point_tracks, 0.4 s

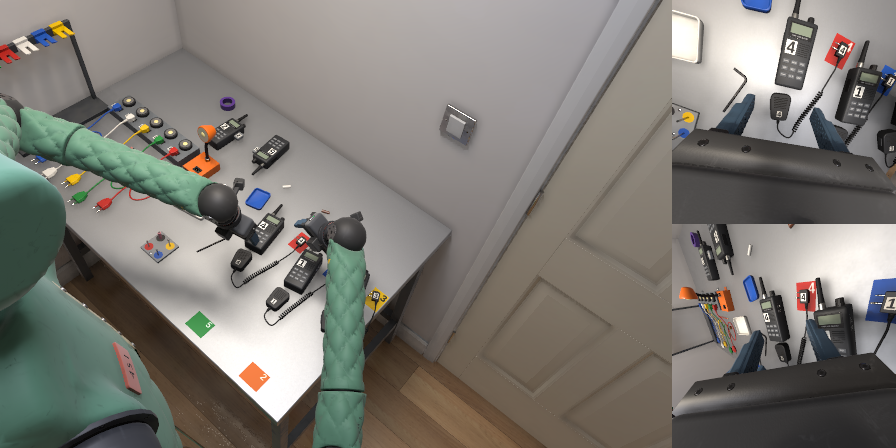R -75 25 1381, -48 -1 88, 61 72 34, 60. L -246 24 1369, 8 34 94, 87 44 -23, 78. Base. Camera 1256, 9 -59 -80
0: (327.9, 234.0, 1.276)
1: (296.8, 221.7, 1.368)
2: (316.0, 243.4, 1.395)
10: (227.7, 216.2, 1.257)
11: (255.8, 240.8, 1.358)
12: (224.7, 224.2, 1.380)
base: (0.000, 0.000, 0.000)

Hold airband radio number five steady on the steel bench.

0: (328.0, 234.3, 1.274)
1: (296.8, 221.8, 1.365)
2: (316.0, 243.6, 1.393)
10: (227.8, 216.5, 1.255)
11: (255.9, 241.1, 1.356)
12: (224.7, 224.5, 1.379)
base: (0.001, 0.016, 0.007)
